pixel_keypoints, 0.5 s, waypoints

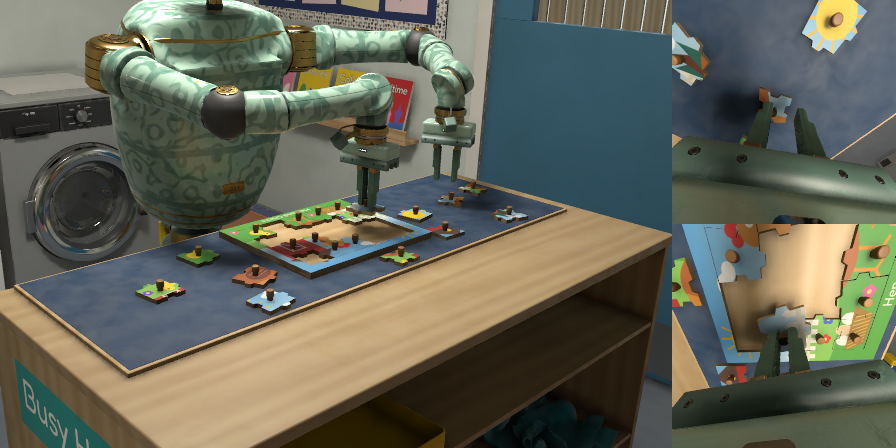R 63 -50 1574, -4 94 33, -82 -22 53, 11. L 246 -110 1754, -3 94 33, -94 -14 32, 28. Base. Camera 560, 3 -94 -34

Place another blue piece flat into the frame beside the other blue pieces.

R542394517543479518537476516 L620360516605436516625439515 B500500500
